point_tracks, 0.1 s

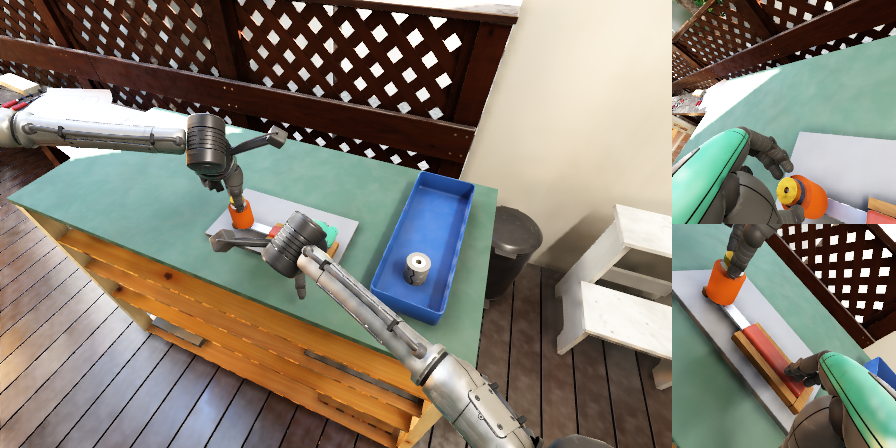R -55 75 603, 1 66 75, 8 -75 66, 96, tips 15 -12 123, 21 106 124, 4 106 125, -13 107 122, -28 104 102. L -200 -53 655, 1 67 74, 38 68 -63, 35, tips 15 -22 124, 24 -71 125, 6 -72 125, -10 -40 66, -21 -39 59. Base. Camera 541, -1 -68 -74
0: (299.9, 220.1, 0.513)
1: (300.8, 291.0, 0.564)
2: (309.6, 239.1, 0.641)
3: (0.015, -0.012, 0.123)
4: (0.021, 0.106, 0.124)
5: (0.004, 0.106, 0.125)
6: (-0.013, 0.107, 0.122)
7: (-0.028, 0.104, 0.102)
10: (219.8, 146.2, 0.566)
11: (238.7, 205.4, 0.638)
12: (233.7, 188.2, 0.672)
13: (0.015, -0.022, 0.124)
14: (0.024, -0.071, 0.125)
15: (0.006, -0.072, 0.125)
16: (-0.010, -0.040, 0.066)
17: (-0.021, -0.039, 0.059)
base: (0.000, 0.000, 0.000)

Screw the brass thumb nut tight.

0: (300.8, 221.2, 0.517)
1: (301.1, 292.3, 0.566)
2: (310.0, 241.1, 0.644)
5: (0.005, 0.104, 0.126)
10: (220.8, 146.2, 0.567)
11: (243.5, 203.7, 0.642)
12: (229.0, 190.2, 0.669)
13: (0.015, -0.021, 0.124)
14: (0.023, -0.071, 0.125)
17: (-0.022, -0.040, 0.059)
